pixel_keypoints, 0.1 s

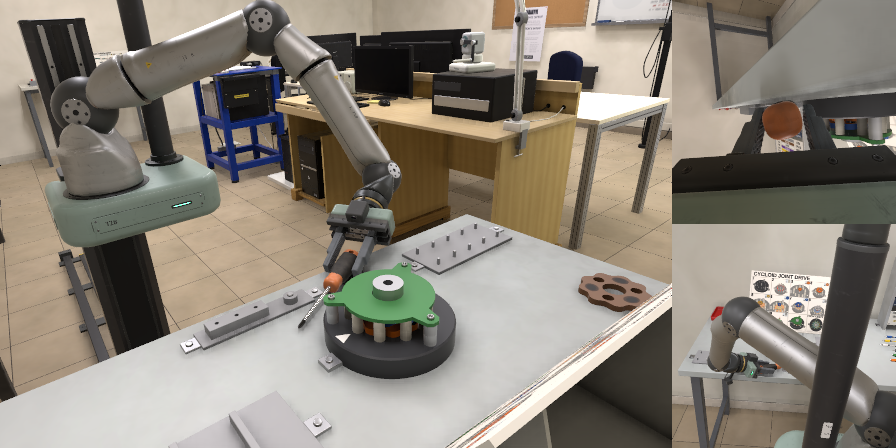R 12 71 756, -35 73 -59, 91 12 -40, 41. Base. Camera 389, -6 -91 -40

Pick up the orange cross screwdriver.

R528485500500560490512562510 B500500500
